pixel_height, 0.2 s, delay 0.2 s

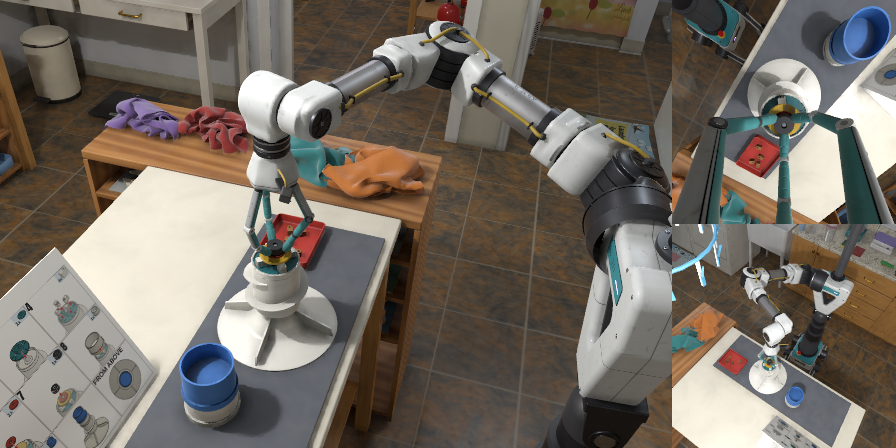R -82 760 866, 0 100 0, -98 0 18, 24, tips 0 -18 198, 16 9 199, -16 9 199. Base. Camera 979, 2 63 77, 100 -4 0

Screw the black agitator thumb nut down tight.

R274244220501622500486t500514496i481490493m519488492 B500500500
